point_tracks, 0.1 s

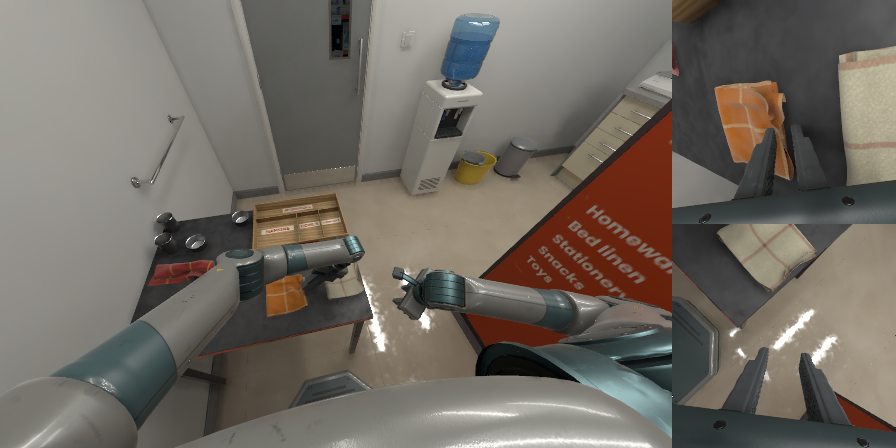R 208 227 711, -7 34 94, 63 -71 31, 40. L -107 235 851, -60 60 53, 77 27 58, 20. Base. Head -12 50. Camera 1633, 0 -64 -77
0: (415.9, 292.5, 0.599)
1: (395.3, 302.2, 0.702)
2: (405.4, 286.8, 0.720)
10: (325.1, 269.4, 0.788)
11: (311.2, 285.5, 0.863)
12: (302.2, 284.3, 0.840)
base: (0.000, 0.000, 0.000)
head: (-0.209, 0.877)

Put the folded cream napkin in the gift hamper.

0: (415.9, 292.5, 0.599)
1: (395.2, 302.1, 0.702)
2: (405.4, 286.8, 0.720)
10: (327.8, 268.8, 0.789)
11: (313.7, 284.8, 0.864)
12: (304.8, 283.6, 0.840)
